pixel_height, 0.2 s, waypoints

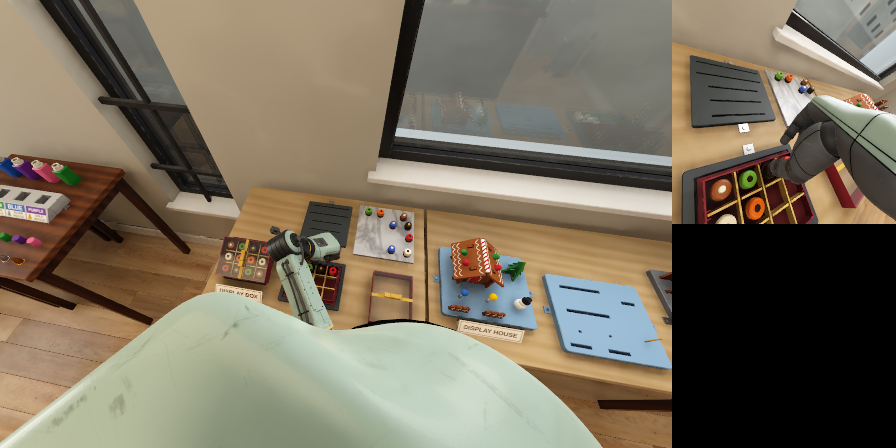R -46 829 418, -1 100 -1, 82 1 58, 17, tips 19 31 149, 20 82 150, 8 52 89, -13 49 79. Base. Head 44 56. Camera 915, 0 83 56, 100 0 0

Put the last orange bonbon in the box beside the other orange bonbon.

R332247088501500499499t500499500i500500499m500500501r500500500 B500500500 E499500
